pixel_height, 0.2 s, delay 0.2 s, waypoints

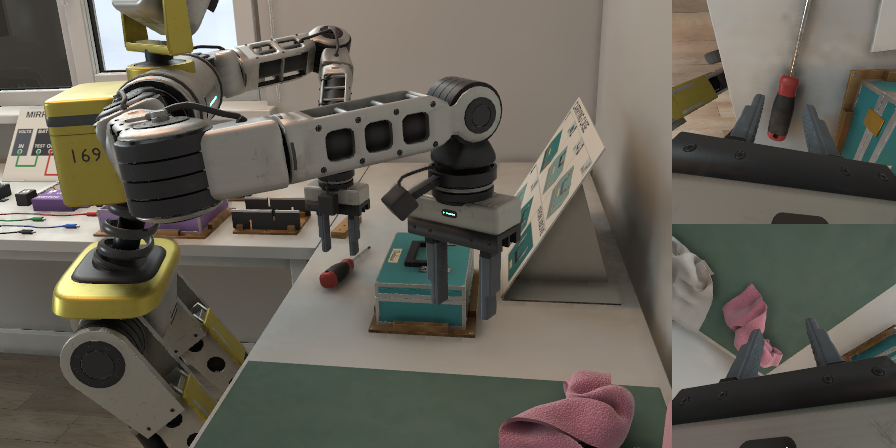R 117 352 699, 0 100 0, -73 0 68, 51. L -24 495 1228, 0 100 1, 89 0 -45, 47. Base. Camera 552, -2 34 94, 100 6 0

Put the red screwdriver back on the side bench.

R462298201 L323200136500499500500 B499500500
